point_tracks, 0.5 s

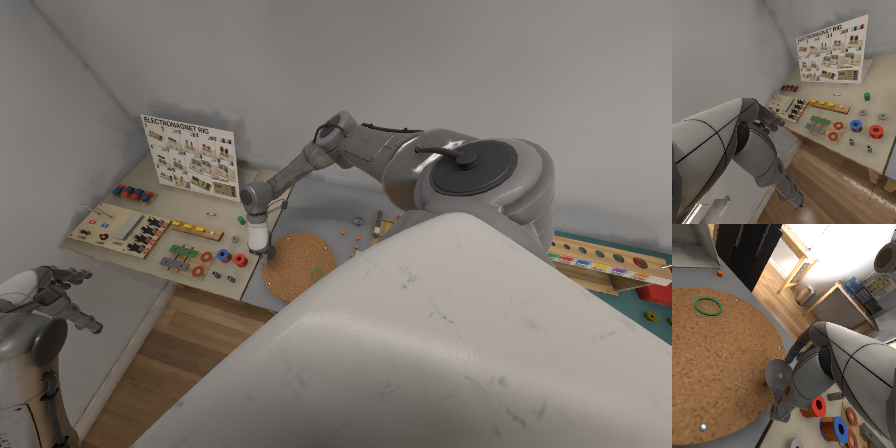R -248 104 824, -6 49 87, -1 87 -49, 29, tips 15 20 123, 16 80 124, 7 48 68, -11 47 60. L -477 146 431, 0 50 87, 69 62 -36, 104, tips 9 10 133, 25 -112 135, 6 -113 135, -11 -113 131. Base. Head -44 60. Camera 840, 0 -50 -87
0: (259.9, 237.0, 0.720)
1: (268.6, 245.2, 0.836)
2: (266.5, 257.5, 0.812)
3: (0.015, 0.020, 0.123)
4: (0.016, 0.080, 0.124)
5: (0.007, 0.048, 0.068)
6: (-0.011, 0.047, 0.060)
10: (9.0, 282.1, 0.327)
11: (97.7, 324.1, 0.409)
12: (78.4, 276.1, 0.454)
13: (0.009, 0.010, 0.133)
14: (0.025, -0.112, 0.135)
15: (0.006, -0.113, 0.135)
16: (-0.011, -0.113, 0.131)
base: (0.000, 0.000, 0.000)
head: (-0.768, 1.047)

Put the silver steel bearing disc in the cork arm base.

0: (260.4, 237.3, 0.725)
1: (268.6, 247.5, 0.837)
2: (267.2, 256.0, 0.820)
3: (0.015, 0.034, 0.120)
4: (0.019, 0.065, 0.119)
10: (9.1, 282.1, 0.327)
11: (97.7, 324.1, 0.409)
12: (78.4, 276.1, 0.454)
head: (-0.767, 1.047)
